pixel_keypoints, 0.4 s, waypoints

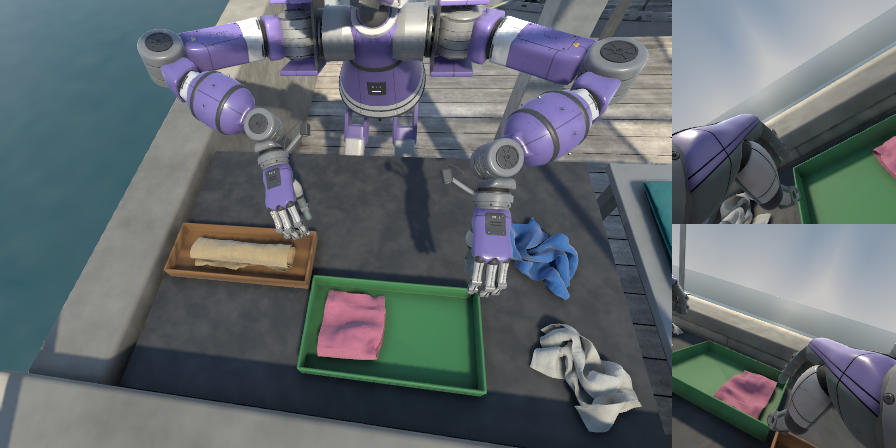R -68 -2 777, 42 71 57, -10 65 -75, 40, tips 15 19 124, 21 74 125, 4 74 125, -12 75 122. L 258 102 672, -1 78 62, 10 -62 78, 39, tips 15 -20 124, 21 -74 125, 4 -74 125, -13 -75 121. Base. Camera 1647, -11 -52 -85

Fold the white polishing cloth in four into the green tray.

R441435498471486496466510503t499501500i500499500m500500500r500499500 L666494499643551503651587497t500500500i500500500m500500500r500500500 B500500500
